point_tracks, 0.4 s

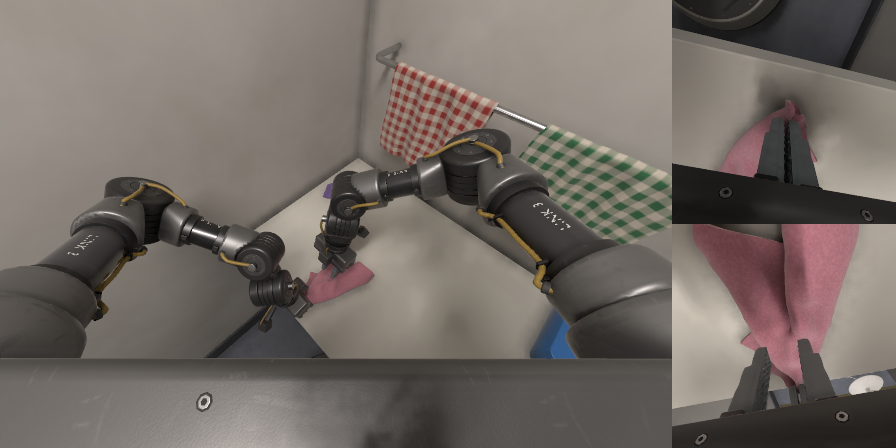R -18 134 725, -16 67 73, 70 60 -40, 27. L -97 217 712, 18 39 90, -69 -60 40, 3. Base. Head 0 56. Camera 759, 0 -56 -83
0: (335.2, 243.8, 0.638)
1: (323.2, 263.4, 0.734)
2: (334.4, 274.3, 0.715)
10: (286.1, 292.6, 0.604)
11: (298.6, 295.5, 0.717)
12: (303.7, 301.3, 0.708)
base: (0.000, 0.000, 0.000)
head: (0.001, 0.977)

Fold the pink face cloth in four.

0: (345.1, 232.5, 0.632)
1: (333.2, 252.2, 0.733)
2: (345.4, 263.5, 0.713)
10: (286.1, 292.6, 0.604)
11: (298.8, 295.7, 0.717)
12: (303.6, 301.0, 0.708)
base: (0.000, 0.000, -0.001)
